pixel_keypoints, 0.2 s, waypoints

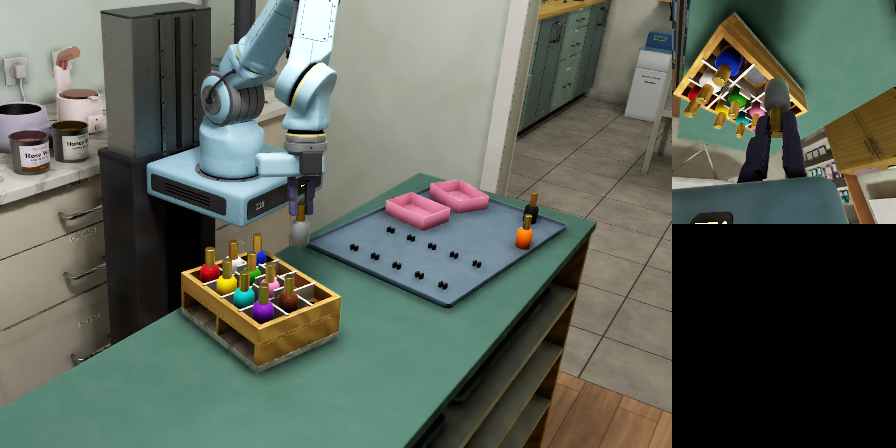R -50 -28 1183, -1 97 23, 96 -5 28, 14. Base. Camera 1524, 7 -91 -41

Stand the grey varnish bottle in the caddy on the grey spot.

R449372484442485486454484482
